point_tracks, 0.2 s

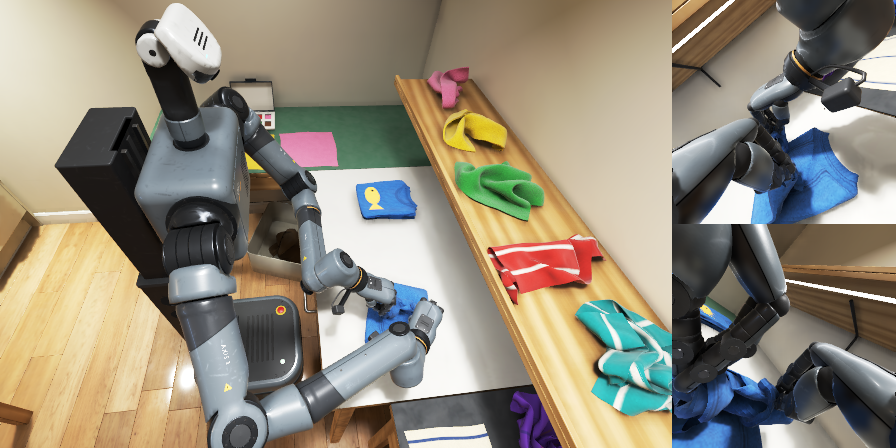R 238 239 888, 27 18 95, 49 -87 3, 0, tips 15 38 123, 24 51 125, 6 51 126, -13 48 121. L 120 233 882, 9 64 77, -100 4 9, 0, tips 14 -46 122, 24 -49 124, 6 -52 125, -13 -48 121. Base. Camera 1721, 5 -64 -77
0: (421.0, 314.0, 0.775)
1: (420.2, 313.4, 0.888)
2: (423.7, 307.0, 0.889)
3: (0.015, 0.038, 0.123)
4: (0.024, 0.051, 0.125)
5: (0.006, 0.051, 0.126)
6: (-0.013, 0.048, 0.121)
10: (379.9, 287.2, 0.790)
11: (375.6, 308.7, 0.883)
12: (383.0, 308.6, 0.881)
13: (0.014, -0.046, 0.122)
14: (0.024, -0.049, 0.124)
15: (0.006, -0.052, 0.125)
16: (-0.013, -0.048, 0.121)
base: (0.000, 0.000, 0.000)

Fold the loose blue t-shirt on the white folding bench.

0: (420.0, 322.2, 0.776)
1: (419.0, 320.1, 0.890)
2: (422.5, 313.7, 0.890)
3: (0.022, 0.075, 0.103)
4: (0.022, 0.028, 0.113)
5: (0.006, 0.038, 0.118)
6: (-0.012, 0.049, 0.120)
10: (378.7, 295.4, 0.791)
11: (374.5, 315.9, 0.884)
12: (382.0, 315.9, 0.882)
13: (0.023, -0.079, 0.103)
14: (0.022, -0.028, 0.114)
15: (0.006, -0.040, 0.118)
